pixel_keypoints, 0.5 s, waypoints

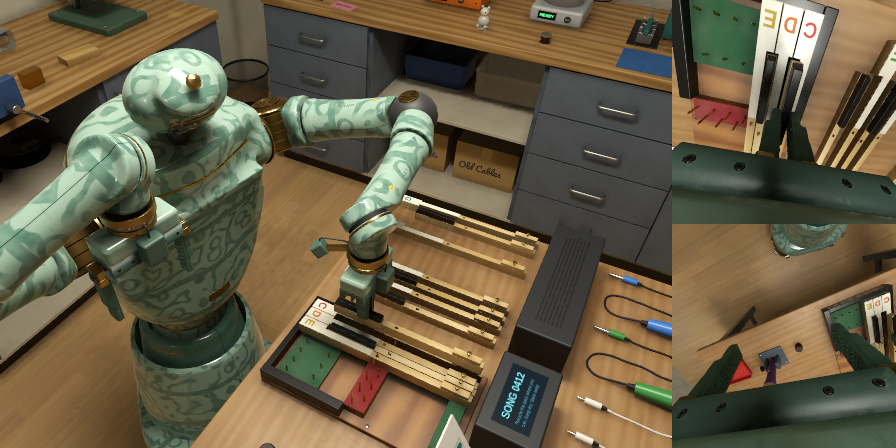R -262 88 812, 0 75 66, 64 -51 57, 110. L 54 154 1035, 1 75 66, 49 -58 65, 9. Base. Camera 1707, -1 -75 -66

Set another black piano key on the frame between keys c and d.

R297496500 L530560504531624500526635506 B500500500
